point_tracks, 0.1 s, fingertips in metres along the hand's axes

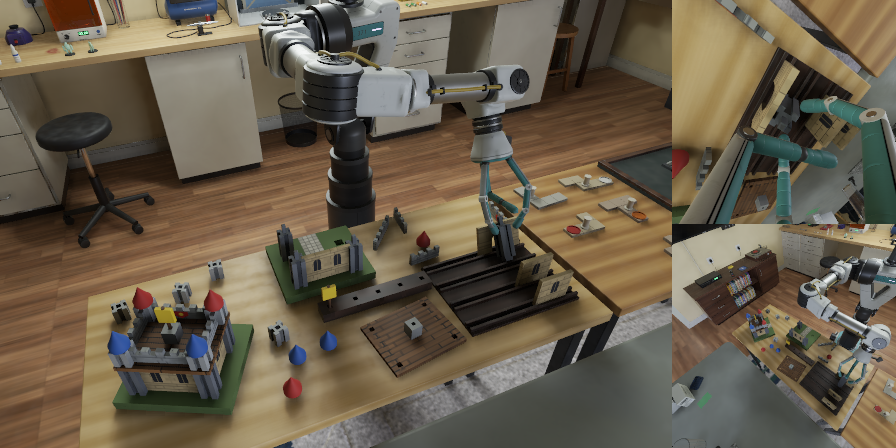R 360 3 1024, 20 96 19, 30 13 -95, 61, tips 0 53 154, 25 14 199, -25 14 199. Base. Camera 720, -4 -79 -61
0: (492.8, 170.1, 1.001)
1: (488.9, 221.8, 1.063)
2: (512.3, 226.8, 0.986)
3 thumb: (0.000, 0.053, 0.154)
4 index: (0.025, 0.014, 0.199)
5 middle: (-0.025, 0.014, 0.199)
base: (0.000, 0.000, 0.000)

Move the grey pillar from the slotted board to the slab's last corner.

0: (493.2, 173.3, 1.003)
1: (489.4, 224.7, 1.065)
2: (512.9, 229.8, 0.988)
3 thumb: (0.000, 0.053, 0.155)
